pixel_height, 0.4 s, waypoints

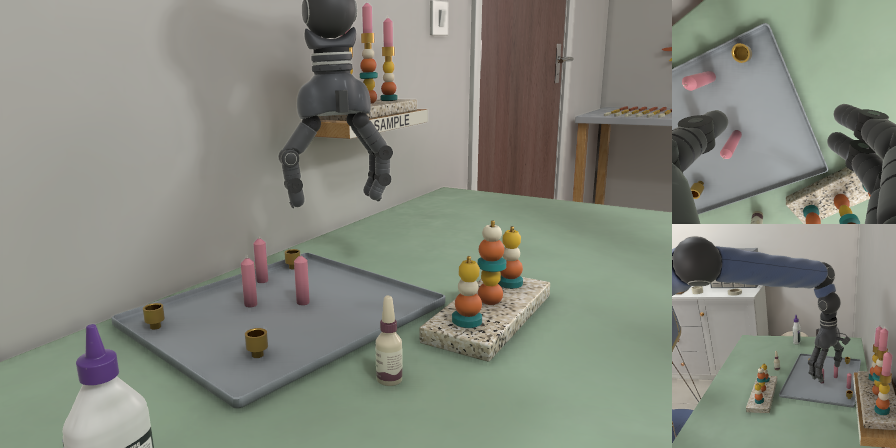R -4 197 897, 1 100 -1, 96 -1 29, 101, tips 0 -66 177, 15 58 178, -15 56 178. Base. Camera 343, -1 27 96, 100 4 0

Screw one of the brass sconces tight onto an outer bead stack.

R305204117500491501470t500514500i500481500m500481500 B500500500
